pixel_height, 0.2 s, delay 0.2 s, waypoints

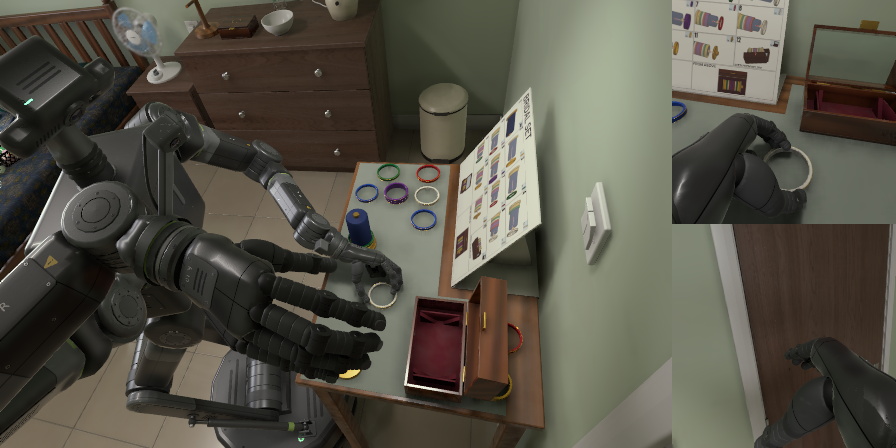R -52 322 190, 83 56 9, 38 -43 -82, 96, tips 15 -12 123, 21 106 124, 4 106 125, -13 107 122, -28 104 102. L -57 895 518, 20 75 -63, -97 8 -22, 57, tips 17 -11 125, 23 -77 126, 6 -89 125, -10 -40 61, -21 -40 56. Camera 915, -14 76 63, 98 18 0

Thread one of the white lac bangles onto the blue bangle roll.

R344291593500500500500 L376277079500500500490t498501500i501493500m500506500r500500501l500500502
